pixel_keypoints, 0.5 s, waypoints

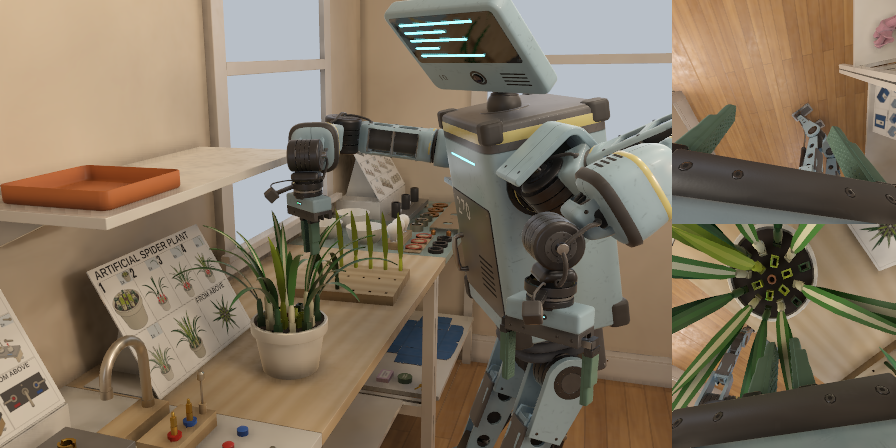R -55 53 1513, 5 96 26, -58 -19 79, 15. L 300 226 969, 2 97 22, -70 -14 69, 110. Base. Camera 686, -2 -97 -24

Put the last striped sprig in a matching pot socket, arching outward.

R471458500480539497468532504 L711615500 B500500500
